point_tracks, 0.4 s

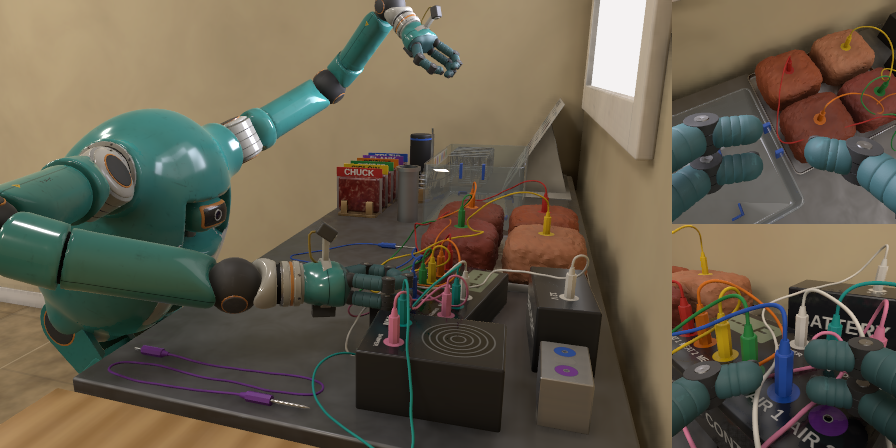R 99 77 761, 98 -1 18, 18 18 -97, 23, tips 0 -20 129, 12 19 131, -12 20 131. L 245 -331 1222, 50 78 -37, -75 18 -64, 22, tips 0 20 130, 12 -20 131, -12 -19 130. Base. Camera 346, -1 -97 -26
0: (320.7, 281.8, 0.739)
1: (402.8, 275.1, 0.781)
2: (412.2, 283.8, 0.740)
3: (0.000, -0.020, 0.129)
4: (0.012, 0.019, 0.131)
5: (-0.012, 0.020, 0.131)
10: (416.0, 36.5, 1.266)
11: (440.4, 72.4, 1.208)
12: (452.4, 72.2, 1.235)
13: (0.000, 0.020, 0.130)
14: (0.012, -0.020, 0.131)
15: (-0.012, -0.019, 0.130)
base: (0.000, 0.000, 0.000)

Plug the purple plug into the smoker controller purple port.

0: (278.2, 248.7, 0.719)
1: (365.0, 246.7, 0.761)
2: (372.2, 254.2, 0.720)
5: (-0.012, 0.020, 0.130)
10: (415.8, 36.5, 1.266)
11: (440.3, 72.4, 1.208)
12: (452.2, 72.2, 1.235)
14: (0.012, -0.020, 0.130)
